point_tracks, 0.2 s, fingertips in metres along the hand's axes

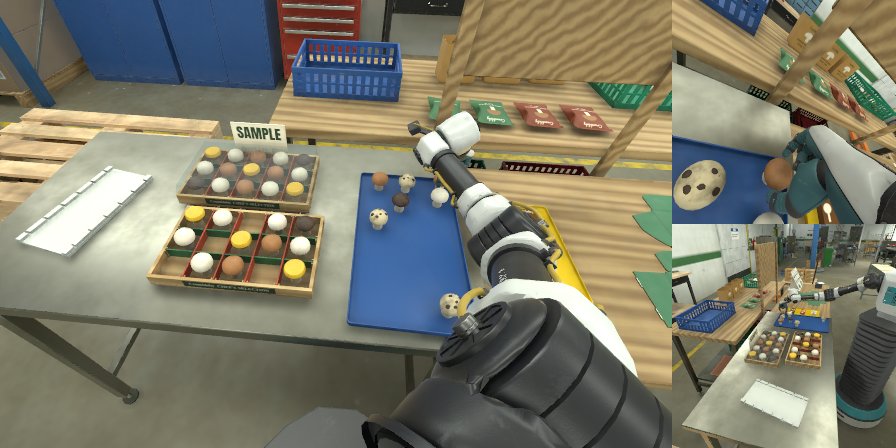R 296 -133 909, -1 68 73, 48 -64 60, 34, tips 15 14 124, 15 81 125, 7 44 74, -10 40 66, -21 39 60. Base. Head -43 46. Camera 1470, 1 -68 -73
0: (453.7, 137.3, 0.821)
1: (439.1, 180.5, 0.893)
2: (444.4, 169.8, 0.925)
3 thumb: (0.015, 0.014, 0.124)
4 index: (0.015, 0.081, 0.125)
5 middle: (0.007, 0.044, 0.074)
6 ring: (-0.010, 0.040, 0.066)
7 little: (-0.021, 0.039, 0.060)
base: (0.000, 0.000, 0.000)
head: (-0.751, 0.800)

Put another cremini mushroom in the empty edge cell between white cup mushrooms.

0: (453.5, 138.6, 0.824)
1: (439.2, 181.1, 0.897)
2: (444.1, 171.4, 0.926)
3 thumb: (0.015, 0.016, 0.124)
4 index: (0.015, 0.076, 0.125)
head: (-0.748, 0.800)
